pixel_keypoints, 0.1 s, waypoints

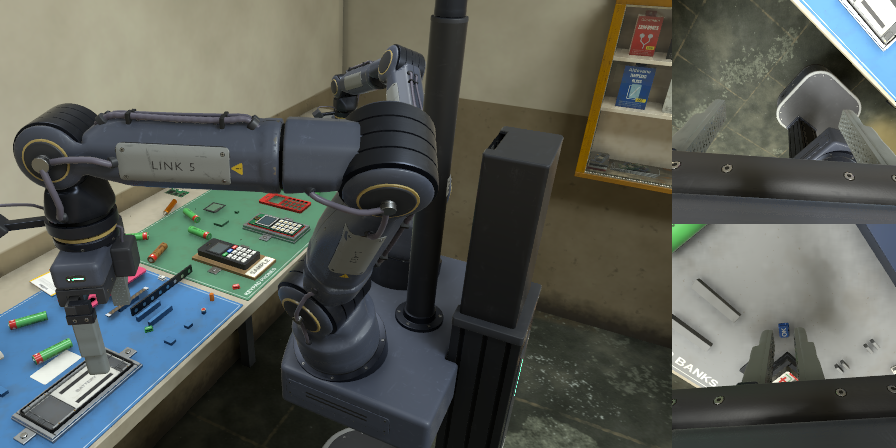R 27 -207 1698, -1 87 49, -39 -45 80, 19. L -263 119 637, 0 87 49, -13 -49 86, 110. Base. Camera 1535, 1 -87 -49

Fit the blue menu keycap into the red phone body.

R508347502510406502505399502 L253519500287602500260710500 B501500500
